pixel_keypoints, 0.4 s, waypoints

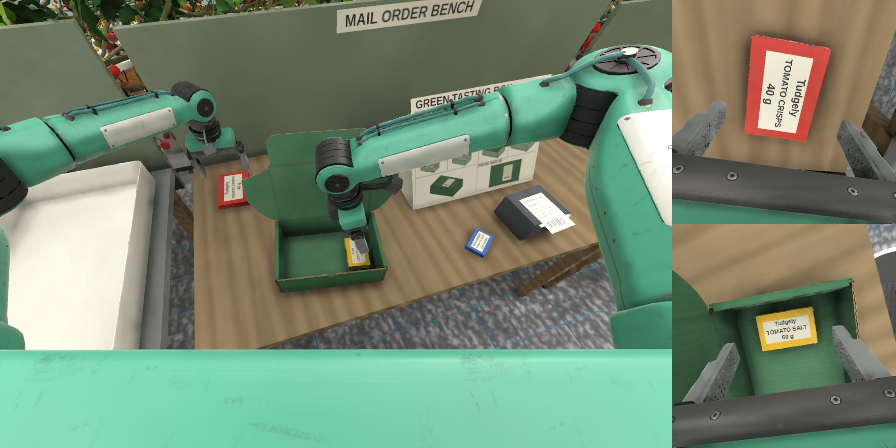R 54 13 621, 26 52 81, 11 82 -57, 91. L -316 -153 774, 0 56 83, -98 17 -11, 110. Base. Head 0 55. Camera 640, 0 -57 -82

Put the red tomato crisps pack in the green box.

R511460500519478500527538500 L382397578374448569417438568 B500500500
